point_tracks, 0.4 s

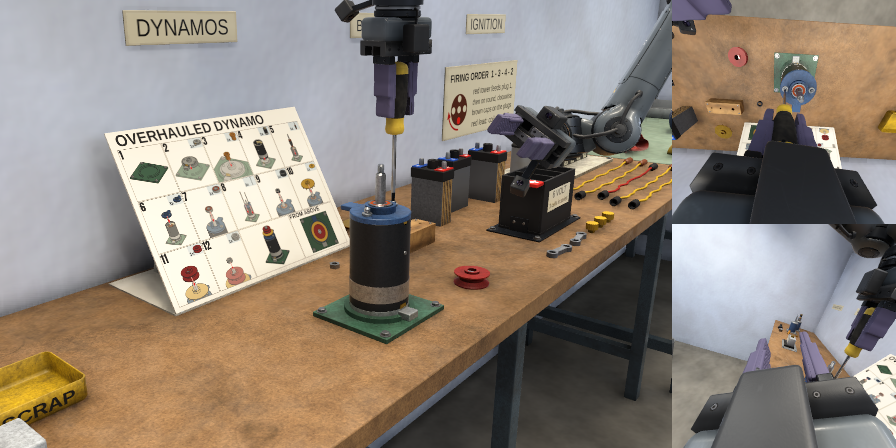R 245 -122 889, -60 9 -79, -64 -65 41, 44. L 85 -167 918, 0 95 32, -74 21 -63, 30. Base. Camera 427, -1 -95 -30
0: (542.0, 136.3, 0.984)
1: (529.5, 148.9, 0.876)
2: (494.7, 121.4, 0.902)
10: (396.3, 18.4, 0.881)
11: (381.9, 108.1, 0.903)
12: (405.9, 104.6, 0.934)
base: (0.000, 0.000, 0.000)

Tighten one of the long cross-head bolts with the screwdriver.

0: (542.3, 136.2, 0.984)
1: (529.8, 148.9, 0.876)
2: (495.1, 121.4, 0.903)
10: (397.4, 14.3, 0.879)
11: (391.3, 103.4, 0.909)
12: (397.7, 101.8, 0.925)
